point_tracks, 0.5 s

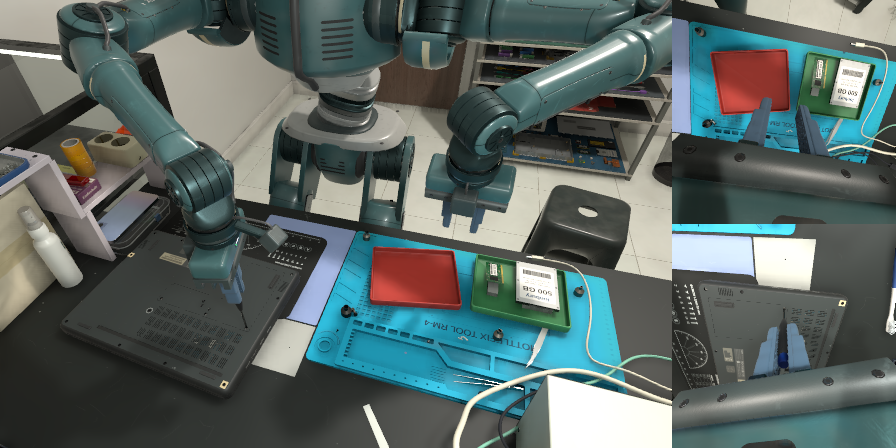R -153 101 639, 4 73 68, -5 68 -73, 10. L 195 -4 662, 13 55 83, 93 22 -29, 31. Base. Camera 625, -3 -74 -67
0: (215.6, 233.0, 0.557)
1: (236.1, 282.0, 0.650)
2: (231.6, 297.8, 0.628)
10: (470.2, 170.2, 0.562)
11: (476.6, 223.8, 0.654)
12: (443.7, 216.8, 0.669)
base: (0.000, 0.000, 0.000)

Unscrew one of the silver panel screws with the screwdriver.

0: (215.1, 234.2, 0.560)
1: (228.3, 288.8, 0.645)
2: (238.9, 293.3, 0.637)
10: (470.2, 170.6, 0.562)
11: (476.6, 224.1, 0.654)
12: (443.7, 217.1, 0.669)
